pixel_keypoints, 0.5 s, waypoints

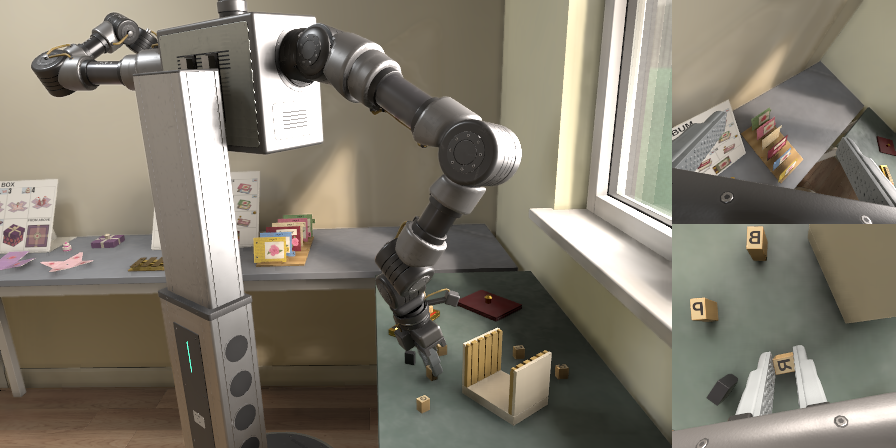R 198 290 1026, 37 85 38, 37 24 -90, 20. L -450 -473 1663, 74 44 50, 54 5 -84, 110. Base. Camera 1370, -5 -96 -28

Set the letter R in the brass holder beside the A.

R587598523598671504600678520 L332254500 B500500500
